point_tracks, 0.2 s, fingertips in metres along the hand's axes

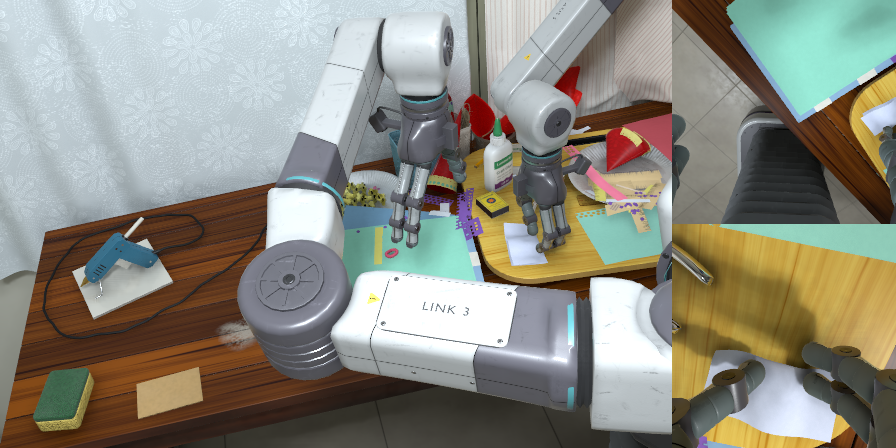R 336 18 1294, 15 77 62, 35 55 -76, 25, tips 0 -22 145, 12 20 147, -12 20 146. L 132 -29 1069, 14 77 62, 58 -57 58, 126, tips 0 75 145, 12 -74 147, -12 -74 147. Camera 917, -14 -77 -62
0: (540.2, 175.1, 1.219)
1: (531.6, 226.4, 1.311)
2: (546.5, 241.7, 1.277)
3 thumb: (0.000, -0.022, 0.145)
4 index: (0.012, 0.020, 0.147)
5 middle: (-0.012, 0.020, 0.146)
10: (425.4, 127.1, 0.995)
11: (458.0, 173.0, 1.111)
12: (403.7, 233.0, 1.027)
13 thumb: (0.000, 0.075, 0.145)
14 index: (0.012, -0.074, 0.147)
15 middle: (-0.012, -0.074, 0.147)

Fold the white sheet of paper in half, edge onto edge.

0: (539.8, 177.2, 1.222)
1: (531.2, 228.3, 1.313)
2: (546.1, 243.6, 1.279)
3 thumb: (0.000, -0.021, 0.145)
4 index: (0.012, 0.020, 0.146)
5 middle: (-0.012, 0.021, 0.146)
10: (425.4, 127.2, 0.995)
11: (457.9, 173.0, 1.111)
12: (403.6, 233.0, 1.027)
